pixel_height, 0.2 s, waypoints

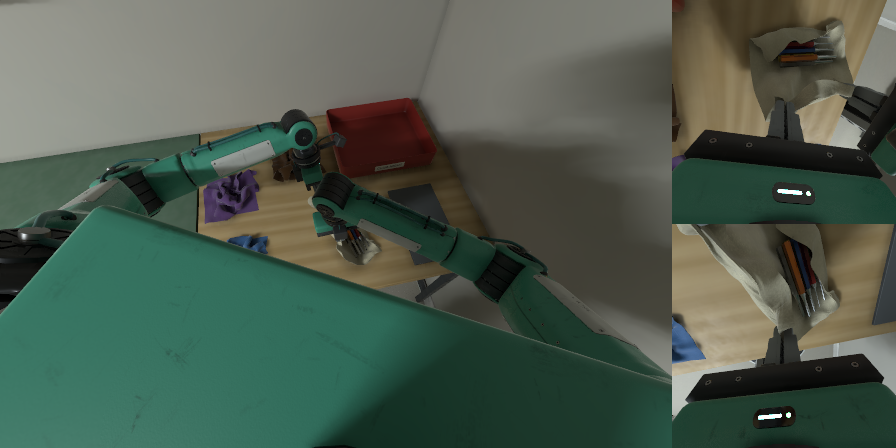R 11 660 308, 8 100 1, 98 -8 20, 2. L -46 630 424, 19 96 -21, 20 -25 -95, 2. Base. Head 18 62. Camera 779, 0 88 47, 100 0 0

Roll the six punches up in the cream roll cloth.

R334237115500500499498 L313197144500499499501 E499500
